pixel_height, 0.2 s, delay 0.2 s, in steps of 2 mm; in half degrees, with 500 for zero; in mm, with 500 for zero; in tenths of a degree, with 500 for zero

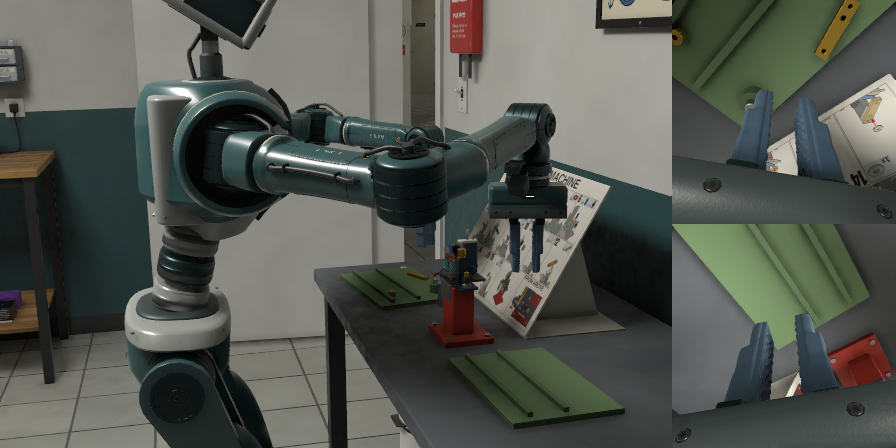R 276 340 1225, 0 100 -1, -99 0 14, 18. L 177 421 1716, 0 100 -1, 64 1 77, 18. Base. Camera 1379, -1 22 98, 100 3 0

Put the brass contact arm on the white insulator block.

R525262519 L416251459500525500500 B500500500
